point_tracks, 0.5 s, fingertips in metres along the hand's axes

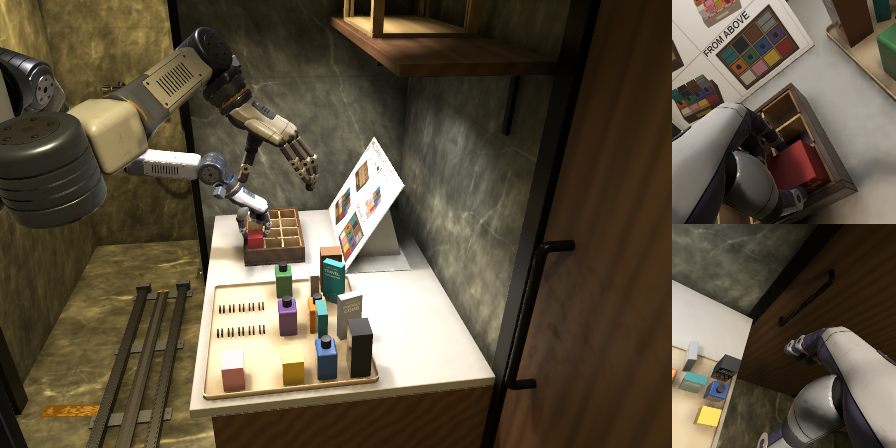R -101 -79 846, -1 88 47, 100 5 -6, 96, tips 15 -12 123, 21 106 124, 4 106 125, -13 107 122, -28 104 102. L -231 27 1413, -4 88 47, -98 5 -17, 24, tips 16 -20 124, 16 -73 126, 7 -45 63, -10 -43 56, -22 -42 50. Base. Camera 772, 1 -88 -47
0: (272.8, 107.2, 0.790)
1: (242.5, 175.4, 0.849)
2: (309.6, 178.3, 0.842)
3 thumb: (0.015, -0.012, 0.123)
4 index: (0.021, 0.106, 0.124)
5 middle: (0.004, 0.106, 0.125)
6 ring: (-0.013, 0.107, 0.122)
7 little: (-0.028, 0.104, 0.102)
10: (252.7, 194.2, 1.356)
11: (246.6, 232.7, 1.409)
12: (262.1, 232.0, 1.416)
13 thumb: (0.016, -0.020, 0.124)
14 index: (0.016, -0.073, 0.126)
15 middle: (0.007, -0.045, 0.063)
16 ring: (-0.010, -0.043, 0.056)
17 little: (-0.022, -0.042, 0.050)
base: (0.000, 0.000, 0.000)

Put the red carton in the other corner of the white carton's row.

0: (272.7, 107.1, 0.790)
1: (242.4, 175.3, 0.849)
2: (309.5, 178.2, 0.842)
10: (253.0, 199.6, 1.364)
11: (249.8, 237.6, 1.418)
12: (259.7, 237.0, 1.423)
13 thumb: (0.017, -0.032, 0.122)
14 index: (0.017, -0.061, 0.123)
15 middle: (0.007, -0.044, 0.063)
16 ring: (-0.010, -0.042, 0.056)
17 little: (-0.021, -0.041, 0.051)
